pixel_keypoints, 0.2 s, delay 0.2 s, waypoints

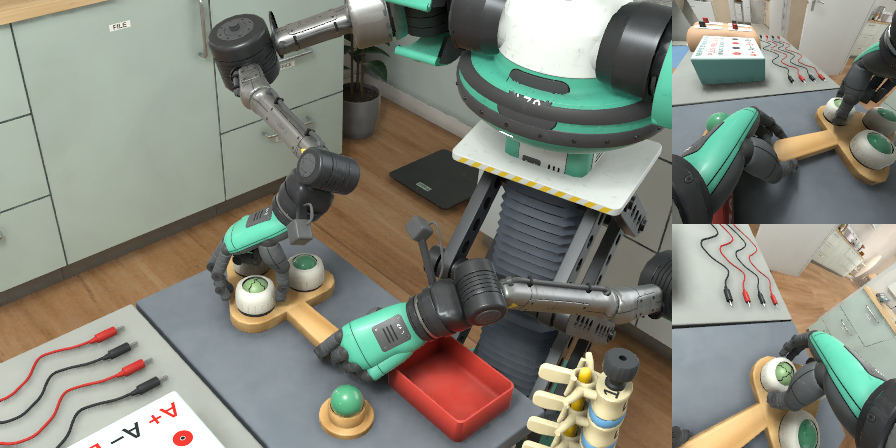R -116 93 1113, -1 82 57, -99 -9 11, 61, tips 15 8 124, 24 84 125, 6 84 126, -10 41 66, -21 39 59. L 1 161 1068, -42 29 86, 79 -35 51, 20, tips 16 -22 124, 15 -69 125, 7 -45 63, -11 -42 56, -22 -42 51. Base. Camera 767, 1 -81 -58

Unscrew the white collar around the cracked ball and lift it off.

R413493499431609493402587507t502532495i499485499m500486497r500500497l500500497 L540654500506671497492683504t502470490i504530489m500500500r500500500l501501501 B500500500
